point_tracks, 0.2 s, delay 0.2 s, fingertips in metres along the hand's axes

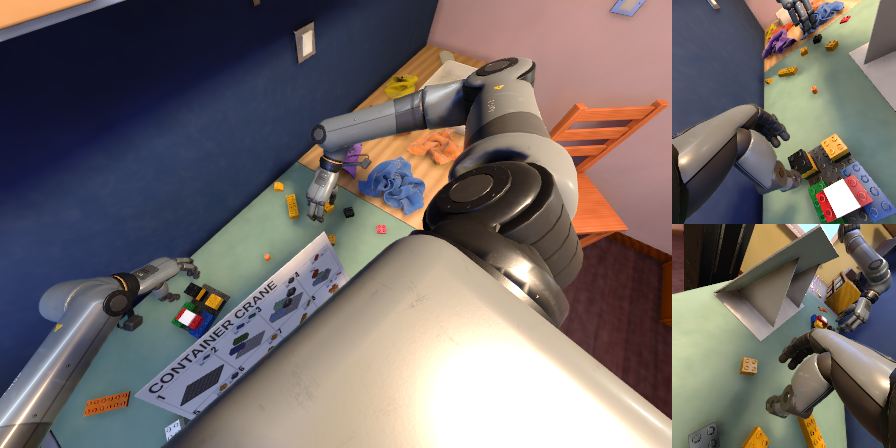R -34 -45 753, 0 51 86, -54 72 -43, 55, tips 17 11 124, 27 83 125, 6 83 125, -13 40 66. L -402 161 641, 0 52 85, -39 79 -48, 48, tips 17 -14 124, 26 -78 125, 6 -78 124, -13 -41 63. Base. Camera 736, 0 -51 -86
0: (322.6, 183.3, 0.650)
1: (330.9, 200.2, 0.769)
2: (317.3, 216.9, 0.737)
3 thumb: (0.017, 0.011, 0.124)
4 index: (0.027, 0.083, 0.125)
5 middle: (0.006, 0.083, 0.125)
6 ring: (-0.013, 0.040, 0.066)
10: (154.2, 267.2, 0.538)
11: (174.1, 295.7, 0.624)
12: (191.8, 272.3, 0.657)
13 thumb: (0.017, -0.014, 0.124)
14 index: (0.026, -0.078, 0.125)
15 middle: (0.006, -0.078, 0.124)
16 ring: (-0.013, -0.041, 0.063)
base: (0.000, 0.000, 0.000)

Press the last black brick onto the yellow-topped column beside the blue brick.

0: (339.7, 176.2, 0.674)
1: (347.7, 195.4, 0.790)
2: (329.9, 207.7, 0.765)
10: (127.3, 290.3, 0.485)
11: (152.8, 318.4, 0.571)
12: (173.8, 291.1, 0.604)
13 thumb: (0.017, -0.013, 0.124)
14 index: (0.027, -0.080, 0.125)
15 middle: (0.006, -0.079, 0.124)
16 ring: (-0.013, -0.040, 0.066)
